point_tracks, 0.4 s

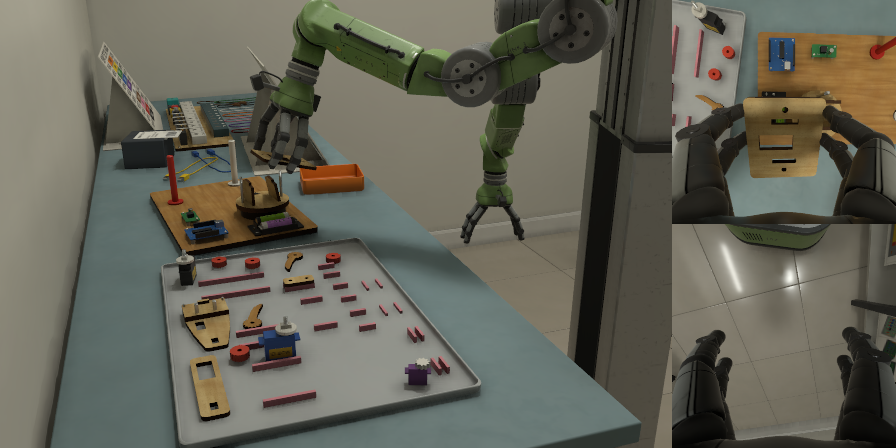R 423 30 1868, 3 93 36, -100 5 -5, 126, tips 18 -74 147, 18 74 147, -18 74 147, -18 -74 147. L -116 -127 1300, -33 92 22, -38 -35 86, 83, tips 19 50 146, 18 -49 146, -18 -47 147, -18 50 146. Base. Camera 1314, -3 -93 -36
0: (493.4, 191.9, 1.826)
1: (517.8, 232.4, 1.872)
2: (464.6, 235.4, 1.865)
3: (0.018, -0.074, 0.147)
4: (0.018, 0.074, 0.147)
5: (-0.018, 0.074, 0.147)
6: (-0.018, -0.074, 0.147)
10: (293.8, 94.7, 1.273)
11: (265.4, 148.7, 1.344)
12: (281.9, 163.0, 1.256)
13: (0.019, 0.050, 0.146)
14: (0.018, -0.049, 0.146)
15: (-0.018, -0.047, 0.147)
16: (-0.018, 0.050, 0.146)
base: (0.000, 0.000, 0.000)

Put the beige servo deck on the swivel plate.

0: (493.3, 191.9, 1.825)
1: (517.7, 232.4, 1.872)
2: (464.5, 235.4, 1.865)
10: (261.1, 89.8, 1.296)
11: (248.6, 145.6, 1.373)
12: (261.4, 157.9, 1.298)
13: (0.019, 0.035, 0.146)
14: (0.018, -0.026, 0.145)
15: (-0.018, -0.027, 0.145)
16: (-0.018, 0.026, 0.145)
